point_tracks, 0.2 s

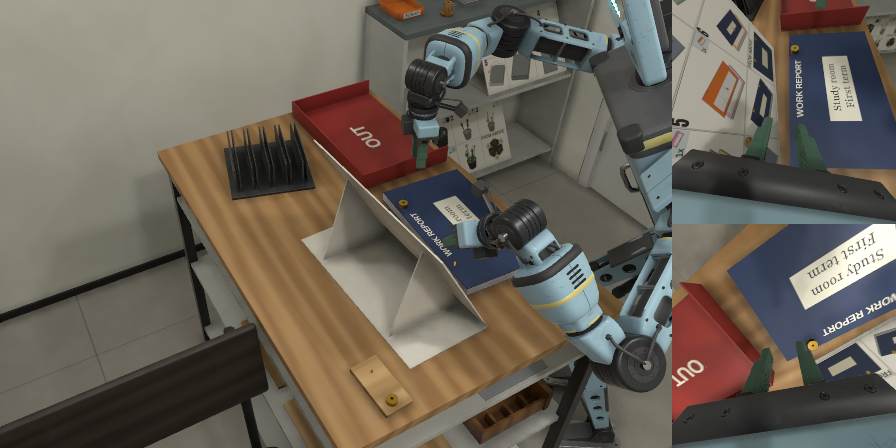R 194 -156 1517, 1 75 66, 16 66 -74, 33. L 246 36 1314, -35 17 92, 93 -3 36, 33. Base. Camera 1020, 0 -75 -66
0: (421.8, 112.8, 1.438)
1: (414.7, 150.3, 1.537)
2: (420.5, 163.4, 1.498)
10: (489.6, 231.6, 1.203)
11: (467.3, 240.4, 1.323)
12: (444.9, 241.5, 1.304)
base: (0.000, 0.000, 0.000)

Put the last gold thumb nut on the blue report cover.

0: (413.4, 128.7, 1.422)
1: (405.9, 165.6, 1.521)
2: (412.6, 179.2, 1.482)
10: (509.1, 250.9, 1.164)
11: (480.6, 254.1, 1.283)
12: (458.5, 255.9, 1.262)
